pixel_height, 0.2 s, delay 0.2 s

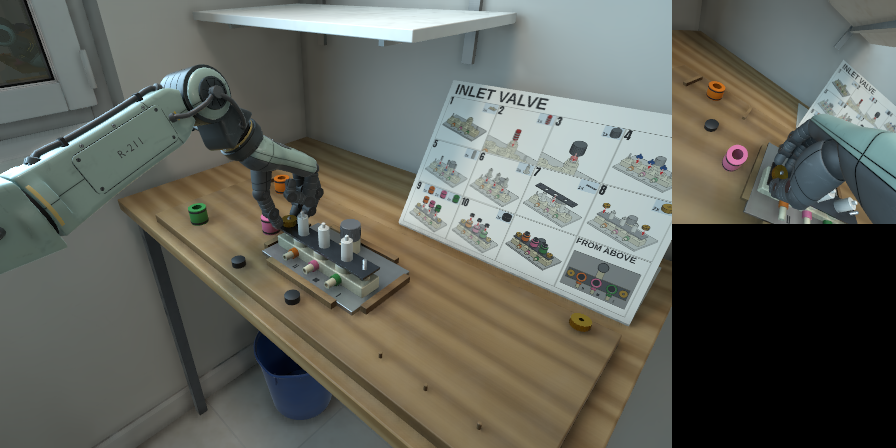R -91 359 629, 1 100 0, 81 -1 59, 21, tips 21 36 149, 31 76 150, 8 77 150, -13 51 67. Base. Camera 448, -1 52 86, 100 2 0

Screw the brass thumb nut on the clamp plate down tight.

R288215088501449500503t499498500i500502500m500500500r500497506 B500500500
